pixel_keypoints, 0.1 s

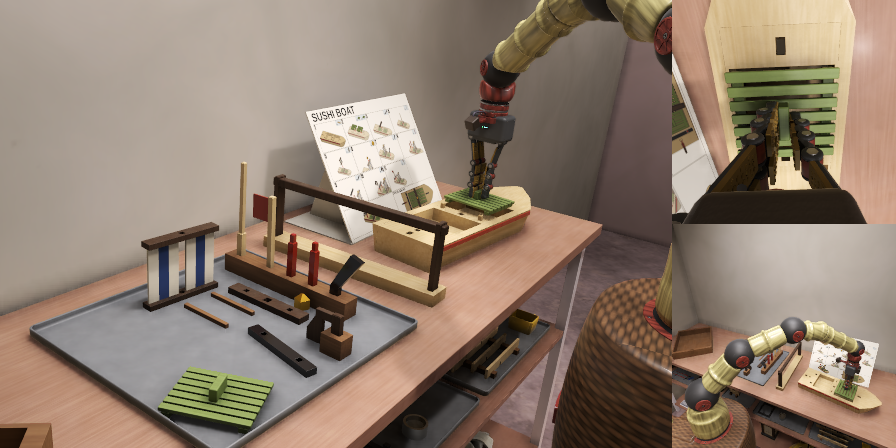R 336 -80 1584, -8 93 35, 74 29 -61, 11. Camera 562, 8 -93 -35

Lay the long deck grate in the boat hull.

R651376501638449499647453503
